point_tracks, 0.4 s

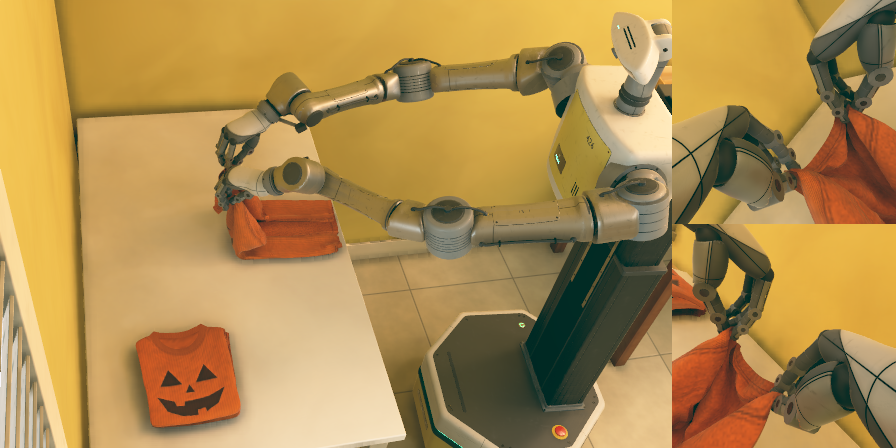R -258 -145 2033, -37 75 55, -75 11 -65, 0, tips 19 50 132, 25 61 136, 5 56 135, -11 52 132. L -246 -56 1944, -40 55 73, 87 49 11, 0, tips 18 -49 132, 29 -60 135, 6 -59 135, -11 -54 131. Base. Camera 2365, 12 -68 -72
0: (245.5, 124.7, 1.967)
1: (233.9, 164.1, 2.040)
2: (227.2, 164.6, 2.027)
3: (0.019, 0.050, 0.132)
4: (0.025, 0.061, 0.136)
5: (0.005, 0.056, 0.135)
6: (-0.011, 0.052, 0.132)
10: (247.3, 168.6, 1.856)
11: (234.5, 201.2, 1.945)
12: (227.1, 197.1, 1.943)
13: (0.018, -0.049, 0.132)
14: (0.029, -0.060, 0.135)
15: (0.006, -0.059, 0.135)
16: (-0.011, -0.054, 0.131)
base: (0.000, 0.000, 0.000)

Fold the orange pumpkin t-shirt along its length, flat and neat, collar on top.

0: (237.2, 125.7, 1.966)
1: (225.6, 165.0, 2.038)
2: (218.8, 165.5, 2.025)
3: (0.022, 0.079, 0.116)
4: (0.021, 0.037, 0.125)
5: (0.005, 0.046, 0.130)
10: (240.3, 169.2, 1.857)
11: (227.3, 202.1, 1.944)
12: (219.8, 198.0, 1.942)
13: (0.021, -0.078, 0.116)
14: (0.021, -0.042, 0.126)
15: (0.006, -0.048, 0.130)
